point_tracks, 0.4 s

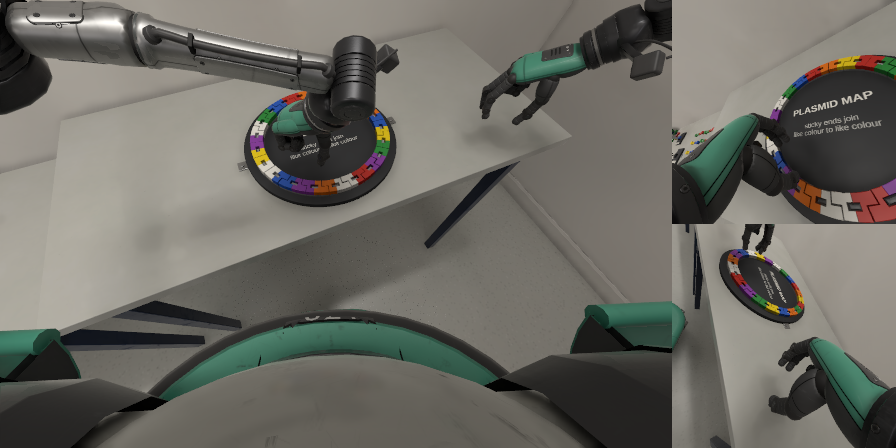R 354 -232 509, -1 43 90, -92 -36 16, 47, tips 15 16 124, 24 78 125, 6 78 125, -10 40 66, -22 39 60. L -53 -143 474, -1 44 90, 76 58 -28, 47, tips 15 -16 124, 24 -78 126, 6 -78 125, -10 -40 66, -21 -39 59. Base. Head -2 58. Camera 446, 0 -44 -90
0: (547.7, 53.1, 0.401)
1: (518.3, 118.2, 0.504)
2: (485.7, 109.2, 0.514)
3: (0.015, 0.016, 0.124)
4: (0.024, 0.078, 0.125)
5: (0.006, 0.078, 0.125)
6: (-0.010, 0.040, 0.066)
7: (-0.022, 0.039, 0.060)
10: (301.3, 94.8, 0.366)
11: (321.0, 159.3, 0.464)
12: (296.2, 142.3, 0.483)
13: (0.015, -0.016, 0.124)
14: (0.024, -0.078, 0.126)
15: (0.006, -0.078, 0.125)
16: (-0.010, -0.040, 0.066)
17: (-0.021, -0.039, 0.059)
base: (0.000, 0.000, 0.000)
head: (-0.044, 1.017)

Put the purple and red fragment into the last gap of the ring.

0: (548.0, 53.1, 0.400)
1: (518.4, 118.1, 0.503)
2: (485.9, 109.2, 0.514)
4: (0.024, 0.077, 0.125)
5: (0.006, 0.077, 0.125)
7: (-0.021, 0.039, 0.060)
10: (208.3, 80.8, 0.335)
11: (250.2, 153.4, 0.433)
12: (226.4, 135.5, 0.452)
17: (-0.022, -0.040, 0.059)
